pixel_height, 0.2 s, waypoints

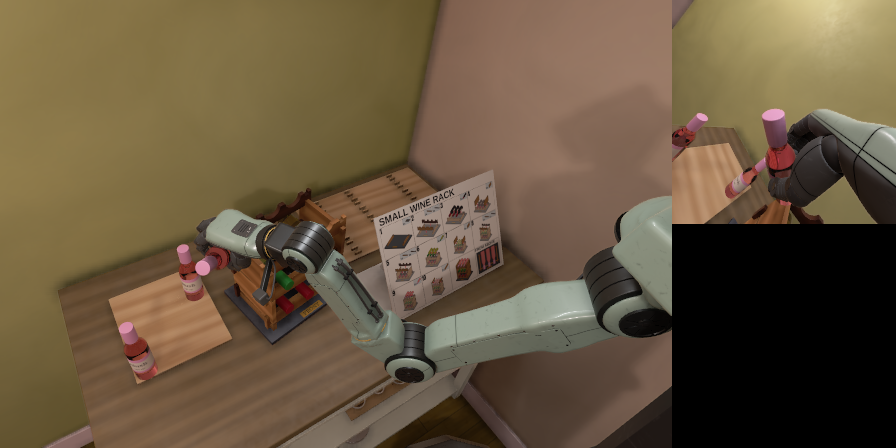R -196 698 610, -31 89 34, -82 -44 38, 39, tips 20 28 149, 31 85 150, 7 87 150, -14 51 67. Base. Camera 1012, 4 70 72, 100 -6 0

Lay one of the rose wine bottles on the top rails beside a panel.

R233241331520474489485t502534489i498483496m500483494r500500500 B500500500
